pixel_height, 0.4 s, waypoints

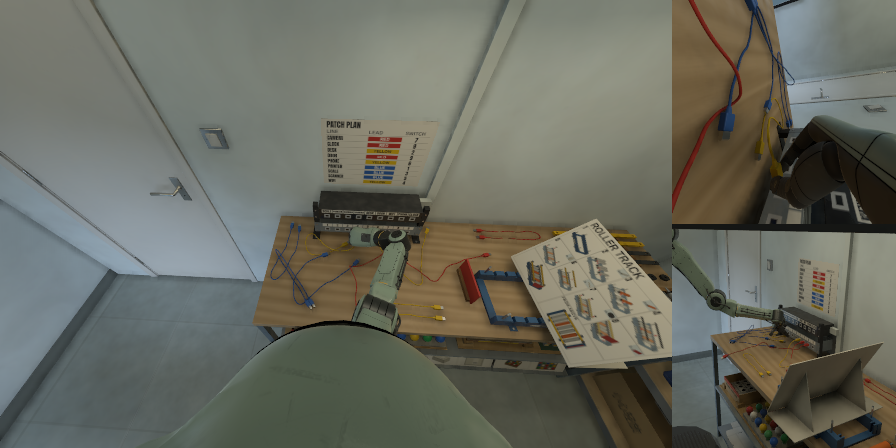R 99 868 629, -3 71 70, -100 -6 1, 3, tips 22 41 148, 21 71 151, 8 54 75, -13 52 67. Base. Head 2 51. Camera 944, 0 78 63, 100 0 0

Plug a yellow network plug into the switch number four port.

R356236076499502499497t502514496i502486496m500499501r500500500 B500500501
